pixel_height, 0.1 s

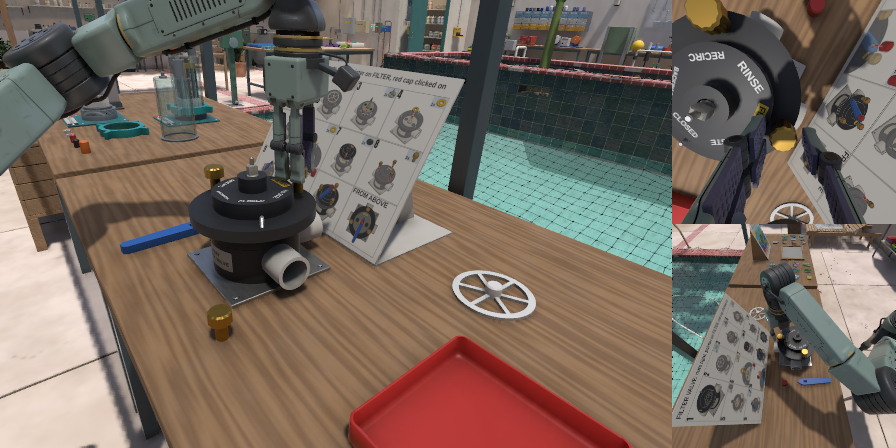R -49 186 564, 0 100 0, 44 0 90, 37. Camera 331, 1 45 89, 100 -3 0

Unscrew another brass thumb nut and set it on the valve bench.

R298163144500555500500
